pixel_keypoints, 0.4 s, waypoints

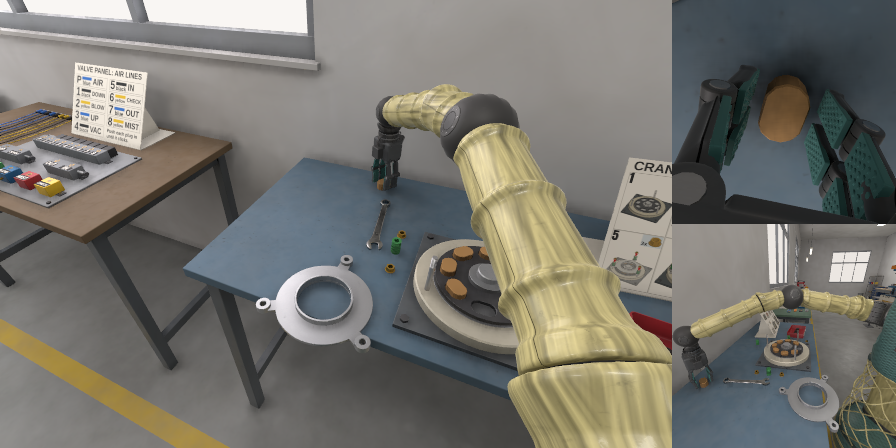R 163 -149 1113, 1 79 62, 52 53 -68, 49. Base. Camera 608, 0 -78 -62

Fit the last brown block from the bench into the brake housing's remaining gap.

R550383500544429488549436512 B500500500
